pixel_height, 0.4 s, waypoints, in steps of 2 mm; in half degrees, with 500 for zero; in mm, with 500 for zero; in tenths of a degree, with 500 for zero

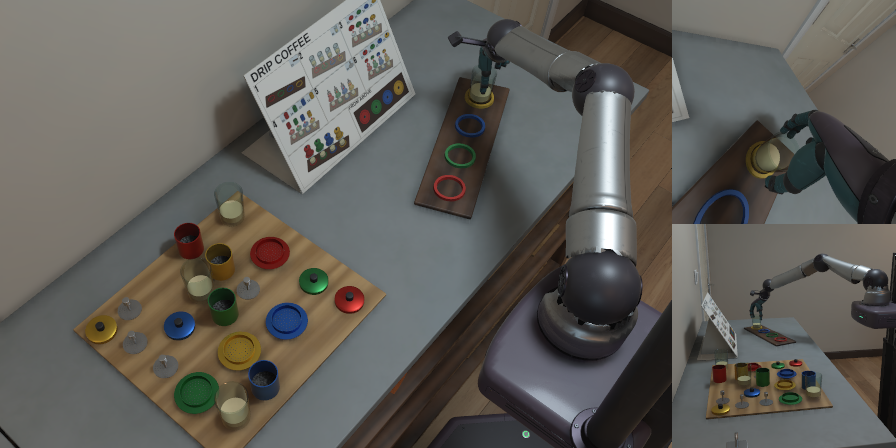R 358 1232 1370, 0 100 0, 15 0 99, 70, tips 15 4 124, 24 89 126, 7 89 126, -10 40 66, -21 40 59. Base. Camera 2180, 0 80 60, 100 0 0

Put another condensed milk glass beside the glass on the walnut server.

R484060499500499500502t500499500i500500500m500501500r500500499l500500501 B500500500
